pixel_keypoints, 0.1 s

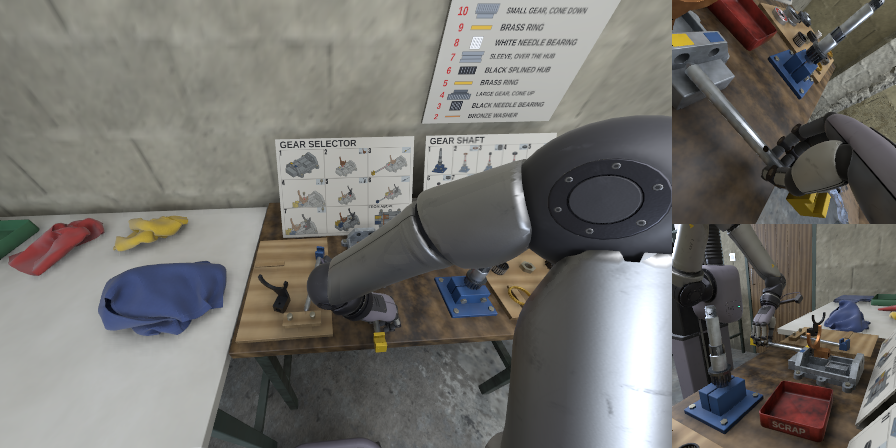R 85 206 485, 0 72 69, 99 -8 8, 8, tips 13 30 105, 18 50 104, 3 50 103, -10 57 102. Base. Camera 519, 0 -75 -66

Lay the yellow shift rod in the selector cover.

R545590518533634516541633515t501516495i500493497m500494497r500500500 B500500500
